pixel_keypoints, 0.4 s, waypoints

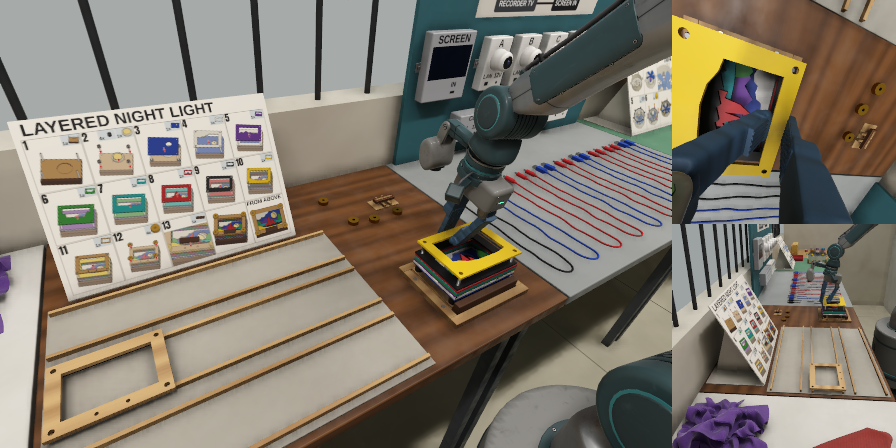R 215 12 715, -14 69 71, -47 -68 57, 17. Base. Camera 503, 5 -81 -59

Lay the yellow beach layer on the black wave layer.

R634442509613519514606509501 B499500500
